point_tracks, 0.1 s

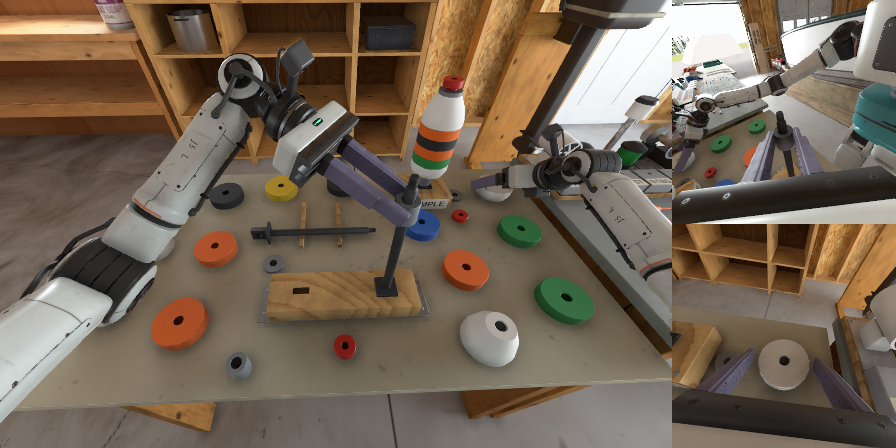R 442 -110 724, -3 -4 100, 100 -3 3, 108. L 89 -25 351, 80 60 1, -47 64 -61, 32. Base. Head 0 46. Camera 490, 0 -69 -72
0: (528.8, 177.1, 0.605)
1: (472.5, 183.6, 0.723)
2: (518.2, 182.6, 0.726)
10: (330.0, 149.9, 0.349)
11: (395.2, 216.5, 0.335)
12: (407.7, 193.0, 0.367)
base: (0.000, 0.000, 0.000)
head: (0.001, 0.810)

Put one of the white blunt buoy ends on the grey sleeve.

0: (526.9, 178.7, 0.610)
1: (477.1, 184.7, 0.729)
2: (511.1, 184.0, 0.732)
10: (329.8, 178.4, 0.383)
11: (390.5, 237.1, 0.373)
12: (399.6, 219.4, 0.397)
